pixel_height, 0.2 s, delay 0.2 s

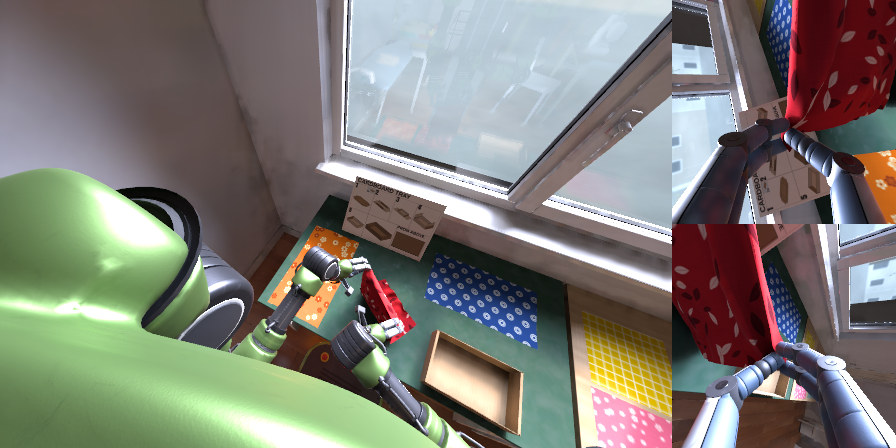R 181 729 127, 80 49 34, 48 -87 13, 0, tips 0 -9 145, 12 0 146, -12 1 146. L 102 730 317, 80 50 33, -49 86 -13, 0, tips 0 9 143, 12 -3 146, -12 -1 145. Base. Camera 1010, 0 83 56, 100 0 0

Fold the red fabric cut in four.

R378335235492500517500t500529482i500478487m500478487 L350276234493500517500t500474485i500522486m500519489 B500500500
